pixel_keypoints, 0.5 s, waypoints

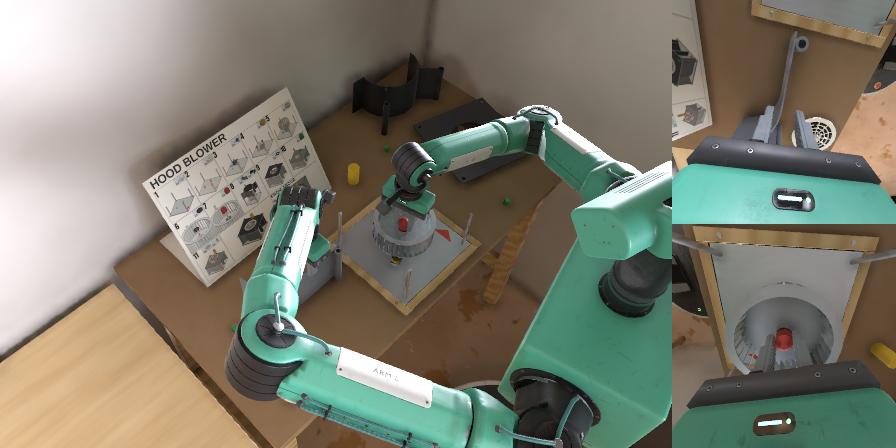R 162 -4 1453, 0 58 81, -84 -44 31, 25. L -65 87 1317, 1 58 82, 71 57 -41, 30. Base. Camera 1277, 0 -58 -81

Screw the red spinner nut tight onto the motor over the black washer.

R572448500578503498556487501 L466512500477569500461548500 B500500500
